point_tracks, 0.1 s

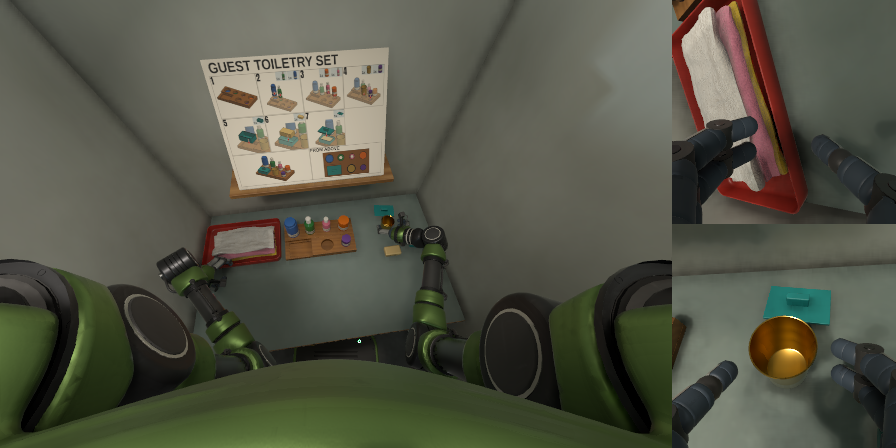R 231 6 961, -15 -27 95, 98 -18 10, 75, tips 0 -47 145, 12 46 147, -12 46 146. L -416 177 840, 15 -2 99, -24 97 5, 43, tips 0 31 146, 12 -29 146, -12 -30 147. Base. Head 0 60. Camera 1711, 0 -50 -87
0: (400.8, 233.1, 0.847)
1: (378.1, 226.2, 0.956)
2: (399.3, 222.3, 0.966)
3: (0.000, -0.047, 0.145)
4: (0.012, 0.046, 0.147)
5: (-0.012, 0.046, 0.146)
10: (200.3, 278.6, 0.721)
11: (222.3, 278.2, 0.841)
12: (225.8, 262.0, 0.838)
13: (0.000, 0.031, 0.146)
14: (0.012, -0.029, 0.146)
15: (-0.012, -0.030, 0.147)
base: (0.000, 0.000, 0.000)
head: (0.002, 1.051)

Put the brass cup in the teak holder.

0: (399.0, 231.7, 0.863)
1: (377.1, 225.1, 0.972)
2: (397.6, 221.3, 0.982)
3: (0.000, -0.046, 0.145)
4: (0.012, 0.044, 0.147)
5: (-0.012, 0.045, 0.146)
10: (200.3, 278.6, 0.721)
11: (222.3, 278.3, 0.841)
12: (225.8, 262.0, 0.838)
13: (0.000, 0.032, 0.146)
15: (-0.012, -0.030, 0.146)
head: (0.004, 1.051)
